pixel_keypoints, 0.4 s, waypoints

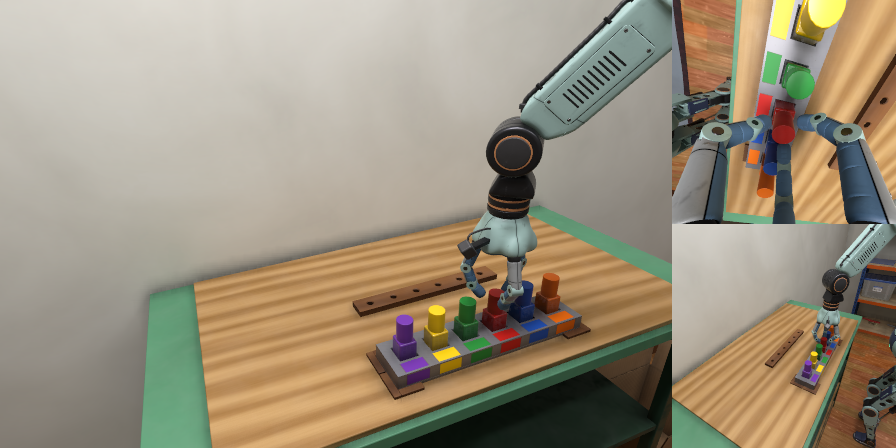R 270 115 716, 6 90 43, -9 -42 90, 35, tips 0 -25 146, 22 13 147, -22 13 147. Base. Camera 1376, -6 -91 -42

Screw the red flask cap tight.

R667505501664612506654590494t500504501i496497500m505497500 B500500500
